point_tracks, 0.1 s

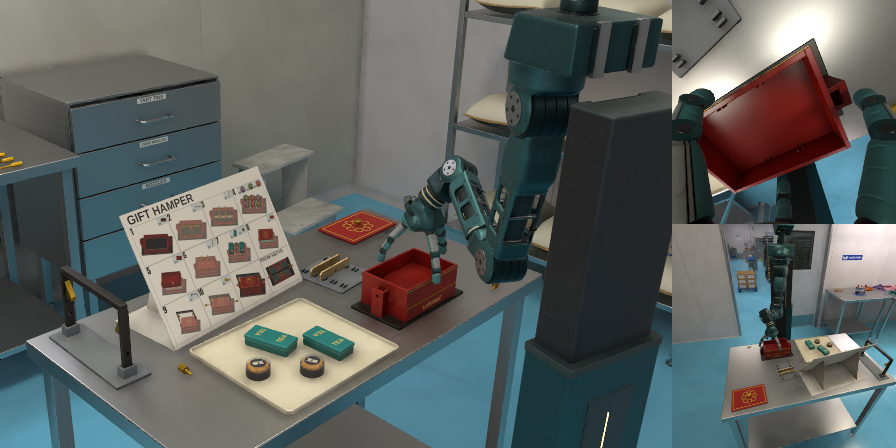R 198 90 1936, -3 92 40, 98 11 -18, 148, tips 0 -92 148, 79 46 148, -79 45 148. Base. Camera 936, 4 -92 -40
0: (422.8, 214.4, 1.888)
1: (384.0, 257.3, 1.951)
2: (455.0, 265.5, 1.921)
3: (0.000, -0.092, 0.148)
4: (0.079, 0.046, 0.148)
5: (-0.079, 0.045, 0.148)
base: (0.000, 0.000, 0.000)

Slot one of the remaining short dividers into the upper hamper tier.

0: (422.9, 212.8, 1.887)
1: (384.1, 255.8, 1.950)
2: (455.1, 264.0, 1.920)
4: (0.079, 0.046, 0.149)
5: (-0.079, 0.046, 0.148)
